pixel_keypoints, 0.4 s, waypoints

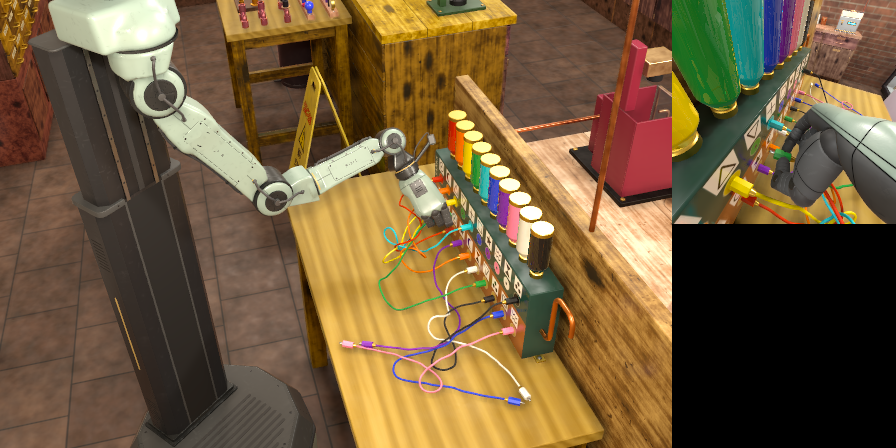R 291 -12 1944, 44 55 71, 29 66 -70, 2, tips 23 40 128, 25 68 130, 8 54 75, -14 52 67. Base. Camera 1331, -6 -79 -61

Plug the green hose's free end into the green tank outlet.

R594453505611490501612496504t502515494i503487493m500500499r500501500 B500500500
